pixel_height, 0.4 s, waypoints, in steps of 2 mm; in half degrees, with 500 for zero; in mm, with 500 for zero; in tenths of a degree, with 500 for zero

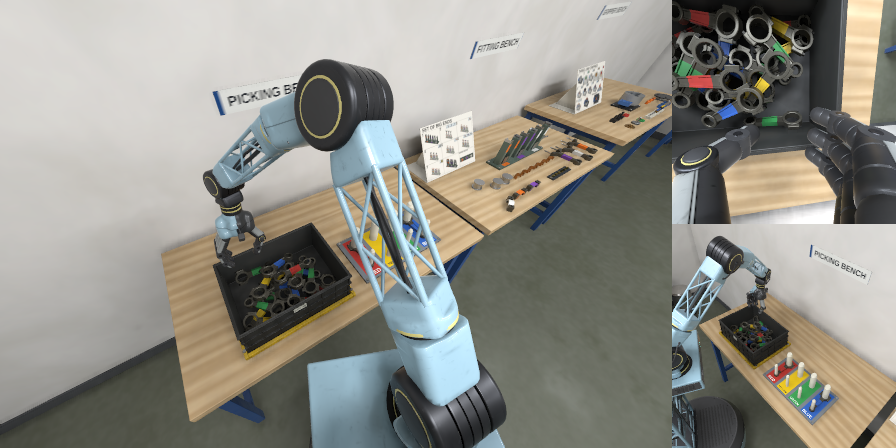R -323 703 511, -3 98 -19, -89 -12 -44, 64, tips 0 -45 175, 30 43 178, 0 43 178, -30 43 178. Base. Camera 1669, 0 73 68, 100 0 0

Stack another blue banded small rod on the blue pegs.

R241253481500500501501t500500500i500500500m500500500r500500500 B500500500
